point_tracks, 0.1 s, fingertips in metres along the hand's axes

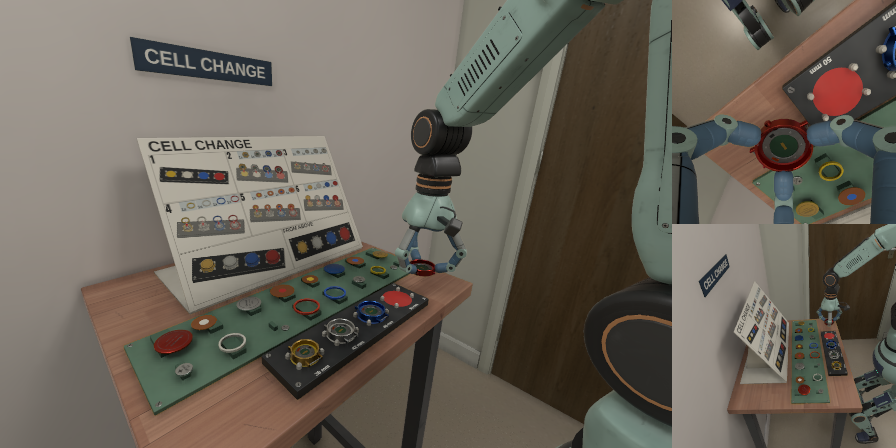R 166 85 596, -3 95 32, -92 -15 36, 45, tips 0 -31 133, 27 15 134, -27 15 134. Base. Camera 1179, 3 -95 -31
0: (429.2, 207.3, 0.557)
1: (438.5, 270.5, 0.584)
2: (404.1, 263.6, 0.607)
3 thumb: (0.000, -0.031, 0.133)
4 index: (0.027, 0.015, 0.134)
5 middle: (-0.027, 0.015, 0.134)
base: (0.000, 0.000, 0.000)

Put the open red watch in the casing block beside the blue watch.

0: (424.7, 207.5, 0.547)
1: (430.0, 269.1, 0.584)
2: (403.1, 267.5, 0.586)
3 thumb: (0.000, -0.025, 0.132)
4 index: (0.019, 0.011, 0.130)
5 middle: (-0.019, 0.011, 0.130)
